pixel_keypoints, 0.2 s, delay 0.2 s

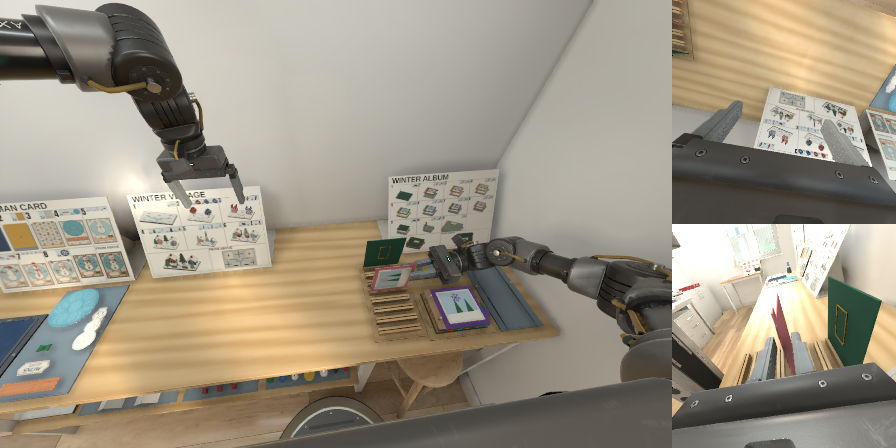R 230 141 679, -98 21 4, -12 -71 69, 22. L -282 -56 518, 0 70 72, -99 9 -9, 110. Base. Camera 713, 0 -70 -72

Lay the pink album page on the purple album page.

R613556500576572511573563489 L354391500349466500407459500 B500500500
